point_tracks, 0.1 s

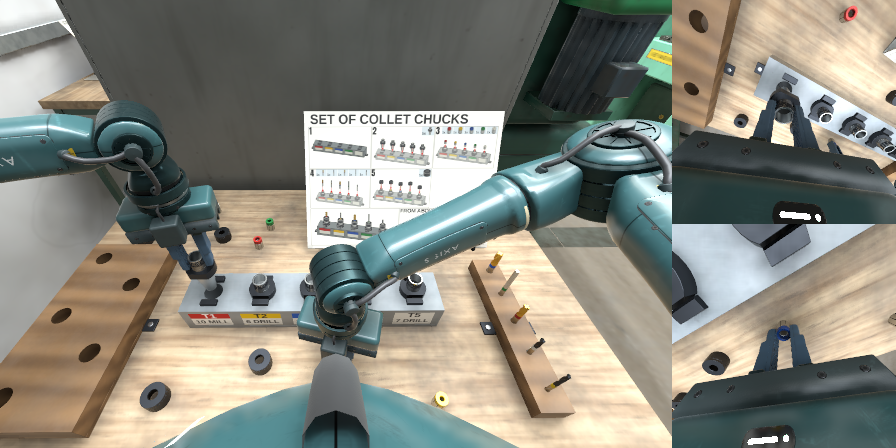R 7 211 463, 1 72 69, 97 16 -18, 17. L -223 56 452, 0 72 69, 97 -18 19, 24. Base. Head 0 44. Camera 506, 0 -72 -69
0: (339.3, 316.2, 0.379)
1: (328.0, 349.7, 0.466)
2: (350.2, 355.4, 0.459)
10: (164.6, 199.0, 0.369)
11: (210.0, 255.1, 0.456)
12: (180.8, 260.7, 0.448)
base: (0.000, 0.000, 0.000)
head: (0.000, 0.767)

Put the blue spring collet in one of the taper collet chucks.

0: (339.5, 316.5, 0.379)
1: (330.6, 350.5, 0.465)
2: (347.7, 354.9, 0.460)
10: (165.9, 201.4, 0.372)
11: (207.2, 257.6, 0.458)
12: (185.3, 261.8, 0.451)
